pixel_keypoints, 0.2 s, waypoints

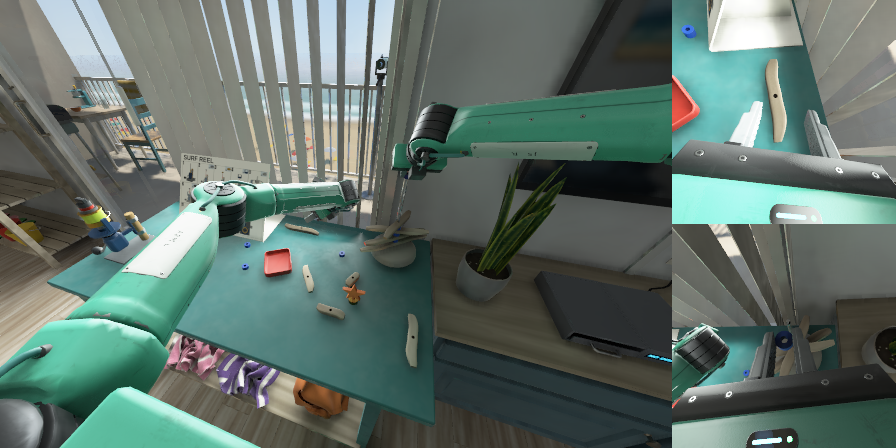R 196 -137 601, 10 11 99, 99 9 -11, 20. L -88 -32 866, -59 30 75, 57 -50 65, 52. Base. Head 17 36. Camera 599, -1 -79 -61

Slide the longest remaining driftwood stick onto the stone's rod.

R583391501569419499576419502 L492471531477483519468497516 B500500500
